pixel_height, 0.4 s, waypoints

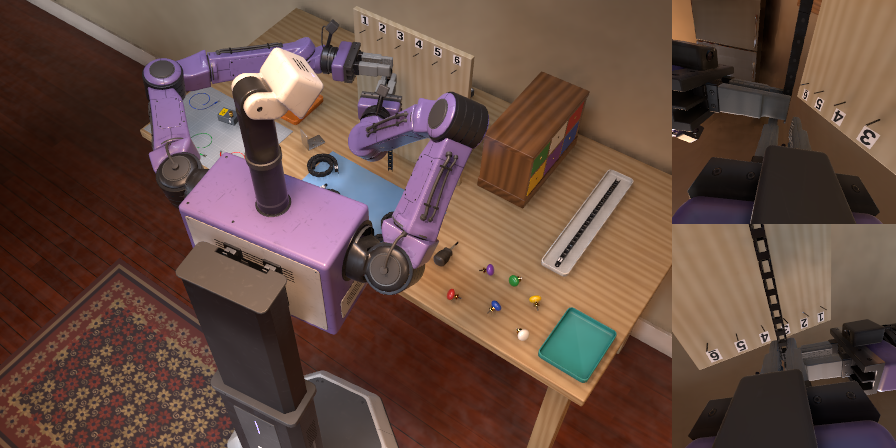R 48 1198 1375, 25 0 97, -97 0 25, 11. L 44 1167 1389, 97 0 -26, 26 1 97, 19. Base. Camera 1597, -5 78 62, 100 7 0

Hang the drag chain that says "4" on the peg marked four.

R389079399500502500489 L363058434500500500506 B500500500
